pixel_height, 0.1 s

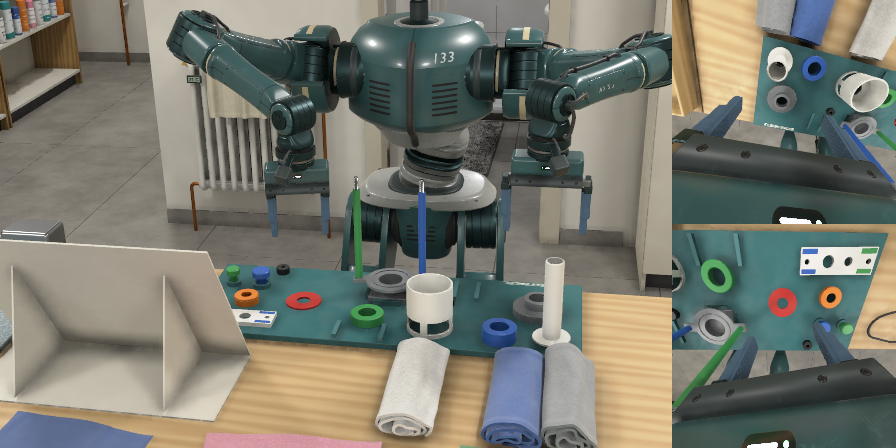R -93 732 1659, 0 100 0, -100 0 -2, 78. L 311 679 1519, 0 100 0, -98 0 22, 110. Base. Camera 886, -2 40 92, 100 4 0

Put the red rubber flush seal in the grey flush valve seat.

R299255105499499500500 L543224206500500500500 B500500500
